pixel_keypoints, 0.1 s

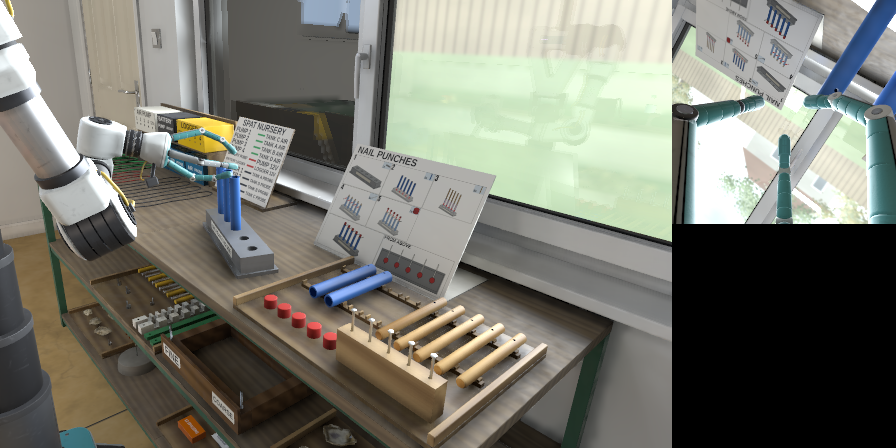R -255 -146 1174, 90 15 40, -35 -29 89, 50, tips 0 -32 200, 27 16 200, -27 16 199. Base. Camera 509, 4 -94 -34

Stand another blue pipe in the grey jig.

R364392474416425481410419477t500500500i500500500m500500500 B500500500
